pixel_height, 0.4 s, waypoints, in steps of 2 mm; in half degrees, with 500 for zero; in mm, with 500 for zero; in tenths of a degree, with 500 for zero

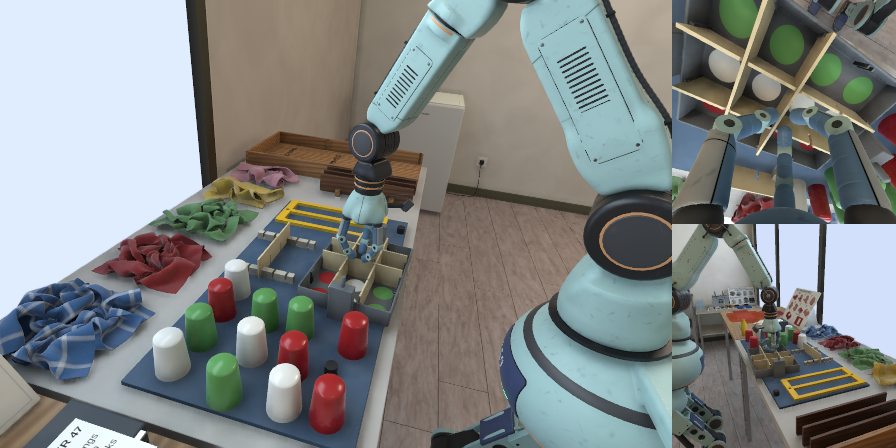R 89 451 719, 0 100 0, -35 0 -94, 15, tips 0 -16 147, 13 9 146, -13 8 146. Base. Camera 1331, 4 47 88, 100 -8 0

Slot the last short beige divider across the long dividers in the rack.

R332239447499553500501t500500500i500500500m500500500 B500500500
